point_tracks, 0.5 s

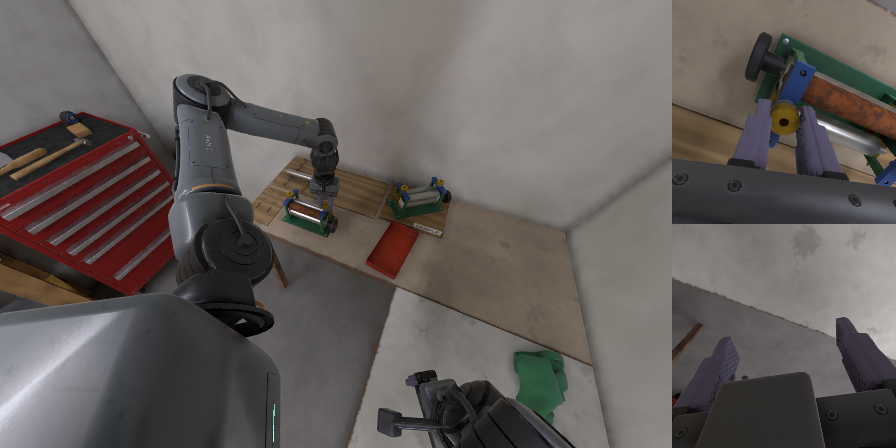R 154 335 387, 0 61 79, 15 78 -61, 94. L -38 -72 849, 0 62 79, -98 -15 12, 26. Base. Head 82 52. Camera 754, 0 -61 -79
0: (453.3, 423.8, 0.292)
1: (412.6, 377.6, 0.422)
2: (438.3, 464.5, 0.352)
10: (323.5, 179.6, 0.755)
11: (318.9, 203.1, 0.852)
12: (330.9, 204.7, 0.846)
base: (0.000, 0.000, 0.000)
head: (1.426, 0.912)

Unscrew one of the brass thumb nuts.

0: (453.2, 423.7, 0.292)
1: (412.5, 377.5, 0.422)
2: (438.3, 464.5, 0.353)
10: (323.5, 179.6, 0.755)
11: (316.7, 203.9, 0.849)
12: (332.9, 203.9, 0.849)
head: (1.424, 0.912)
